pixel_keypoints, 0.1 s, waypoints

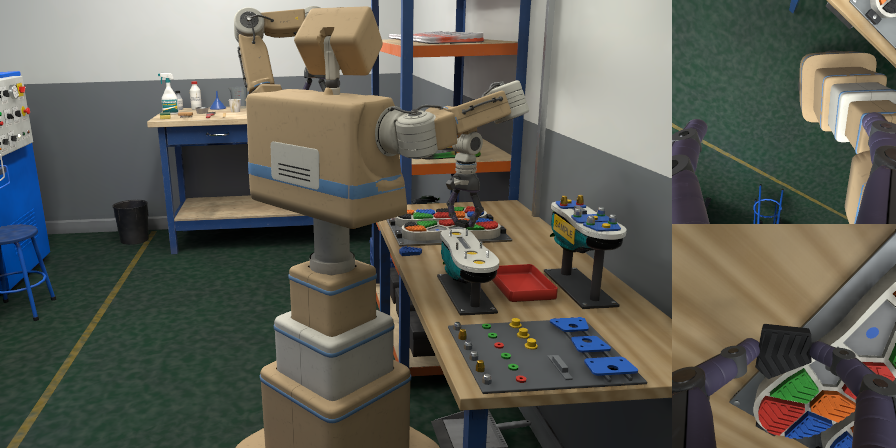R 381 -10 1905, 2 95 30, -68 -21 71, 40, tips 0 -28 146, 0 29 146. L -65 -383 2119, 2 96 29, 68 20 -70, 126, tips 0 75 146, 0 -74 147. Base. Camera 649, -2 -95 -30

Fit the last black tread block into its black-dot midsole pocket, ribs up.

R627435500632495503620491497t500509498i500487497 L478271499494329500465324500 B500500500
